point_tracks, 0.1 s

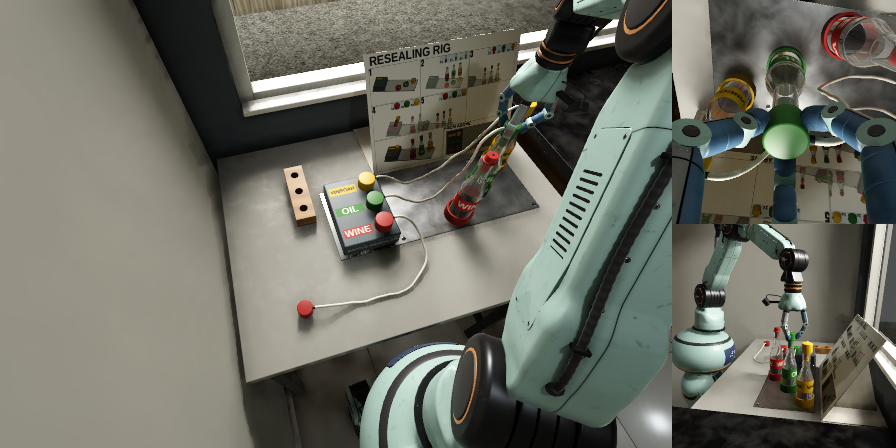R 379 -209 686, 1 52 86, -99 -8 6, 26, tips 0 -20 146, 20 11 145, -17 11 145. Base. Head -17 59. Camera 698, 0 -52 -86
0: (541.7, 75.0, 0.583)
1: (522.3, 126.7, 0.685)
2: (500.1, 125.3, 0.687)
3: (0.000, -0.020, 0.146)
4: (0.020, 0.011, 0.145)
5: (-0.017, 0.011, 0.145)
base: (0.000, 0.000, 0.000)
head: (-0.289, 1.029)

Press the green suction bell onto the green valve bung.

0: (541.8, 75.3, 0.583)
1: (521.2, 127.0, 0.684)
2: (501.4, 125.7, 0.687)
3: (0.000, -0.021, 0.146)
4: (0.021, 0.011, 0.145)
5: (-0.018, 0.011, 0.145)
